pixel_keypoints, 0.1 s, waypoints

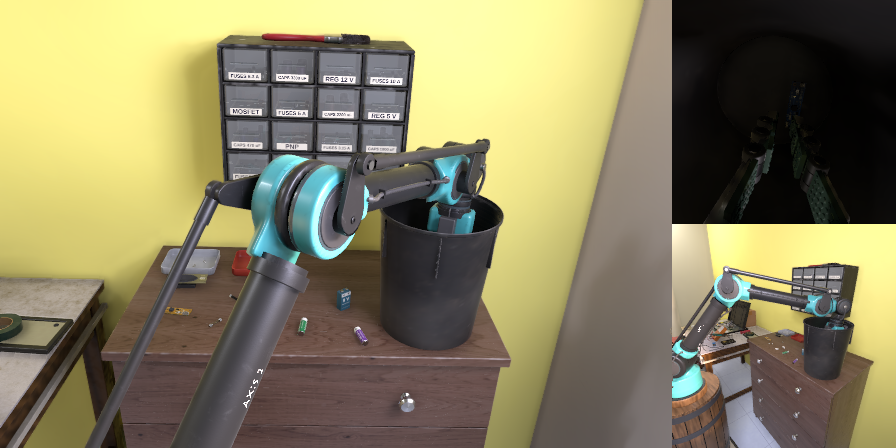R 218 121 1135, -10 94 31, 91 22 -36, 16. Camera 680, 4 -91 -42

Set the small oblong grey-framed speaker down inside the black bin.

R606438452586518462602526459
